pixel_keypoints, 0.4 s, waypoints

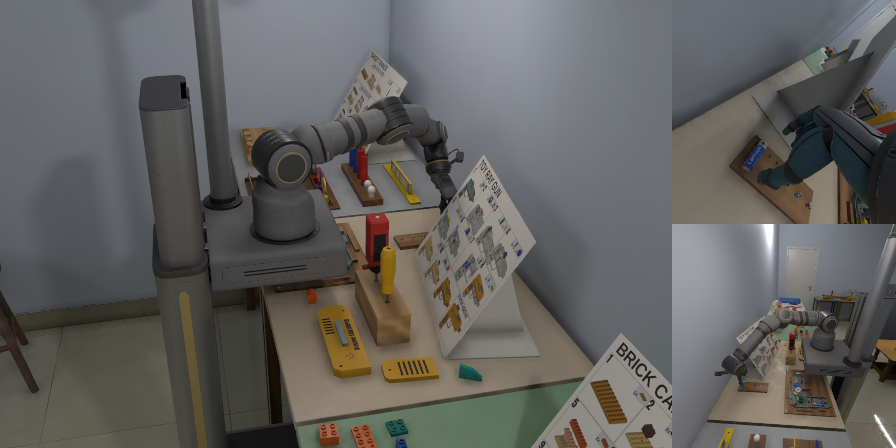R 288 -15 1837, 1 89 46, 25 45 -86, 40, tips 13 3 104, 13 76 105, 5 37 63. Base. Camera 901, -1 -89 -46

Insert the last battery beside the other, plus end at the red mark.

R615442510609498508616511512t500503500i500497500m500500500 B500500500
